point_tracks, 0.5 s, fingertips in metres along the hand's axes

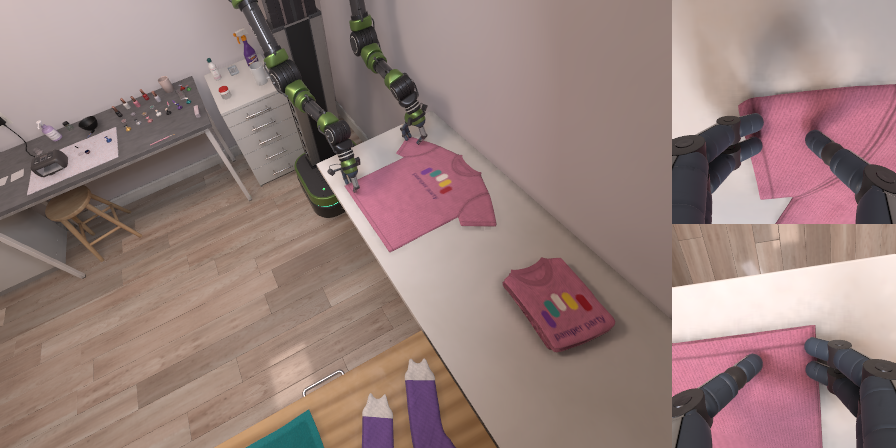R 66 -162 1271, 14 53 83, -39 -74 54, 37, tips 0 -28 145, 12 26 146, -12 26 146. L 341 -376 1358, 15 53 83, 71 53 -47, 36, tips 0 28 145, 12 -26 146, -12 -26 146. Base. Camera 1009, -15 -53 -83
0: (347.8, 163.7, 1.170)
1: (353.9, 188.5, 1.255)
2: (348.1, 179.3, 1.286)
3 thumb: (0.000, -0.028, 0.145)
4 index: (0.012, 0.026, 0.146)
5 middle: (-0.012, 0.026, 0.146)
10: (414.2, 115.3, 1.258)
11: (417.6, 140.4, 1.345)
12: (407.1, 135.2, 1.371)
13 thumb: (0.000, 0.028, 0.145)
14 index: (0.012, -0.026, 0.146)
15 middle: (-0.012, -0.026, 0.146)
base: (0.000, 0.000, 0.000)

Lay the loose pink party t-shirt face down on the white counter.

0: (348.1, 165.1, 1.177)
1: (354.2, 189.8, 1.262)
2: (348.3, 180.5, 1.293)
10: (414.0, 116.6, 1.263)
11: (417.5, 141.5, 1.350)
12: (407.0, 136.3, 1.376)
13 thumb: (0.000, 0.027, 0.146)
14 index: (0.012, -0.026, 0.147)
15 middle: (-0.012, -0.026, 0.147)
